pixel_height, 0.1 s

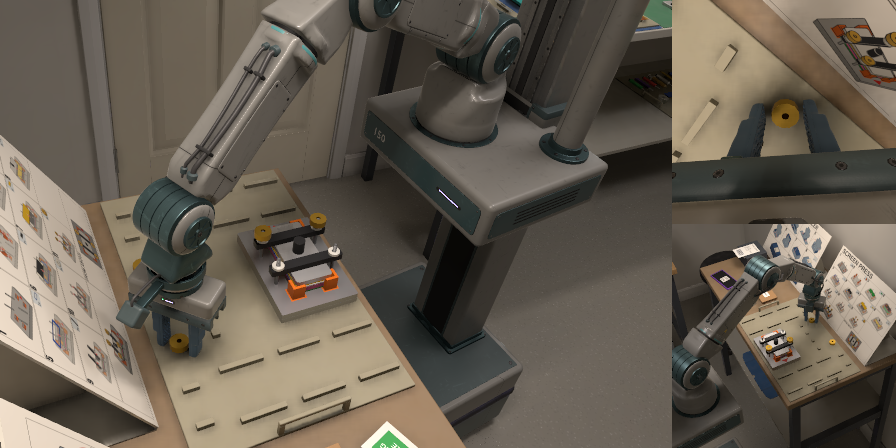R -109 724 551, 1 100 1, -95 0 31, 36. Base. Camera 746, 9 66 75, 99 -14 0

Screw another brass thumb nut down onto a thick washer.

R179340022500500500484 B500500500
